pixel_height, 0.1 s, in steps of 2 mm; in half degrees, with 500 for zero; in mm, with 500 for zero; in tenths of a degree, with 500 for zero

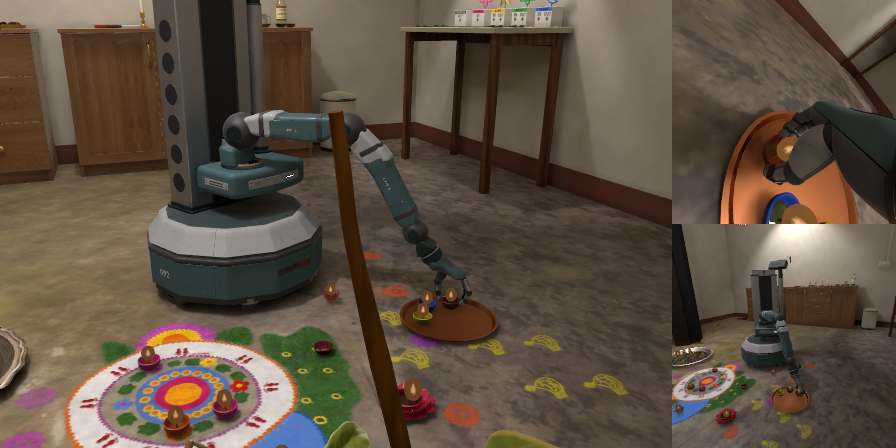R 345 783 1593, 0 100 0, 95 0 -31, 47, tips 15 16 124, 21 78 125, 4 79 125. Base. Camera 815, 0 32 95, 100 0 0

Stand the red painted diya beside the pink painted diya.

R450297018500500500485t500510499i500492500m501495500
